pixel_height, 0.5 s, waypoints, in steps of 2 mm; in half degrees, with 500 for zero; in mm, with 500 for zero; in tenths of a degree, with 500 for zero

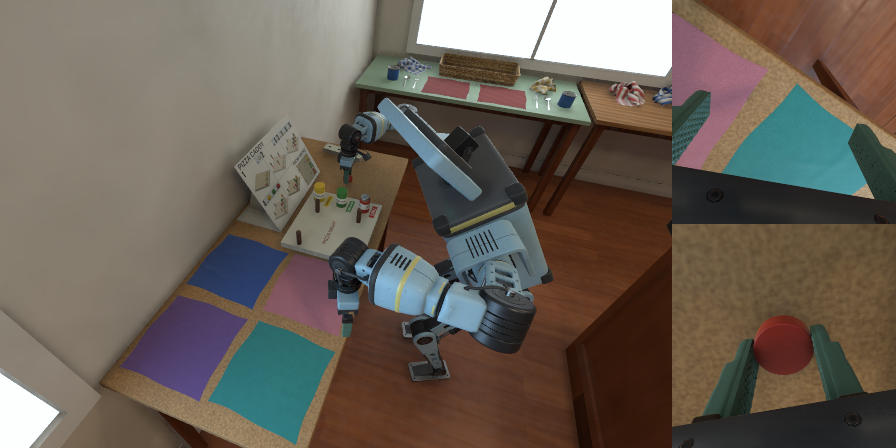R 76 905 1235, 1 100 -1, -27 -1 -96, 42. L 45 776 485, 0 100 0, 4 0 -100, 110. Base. Camera 1749, 2 69 72, 100 -3 0

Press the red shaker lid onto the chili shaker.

R350164466501497500490 L344310486 B500500500
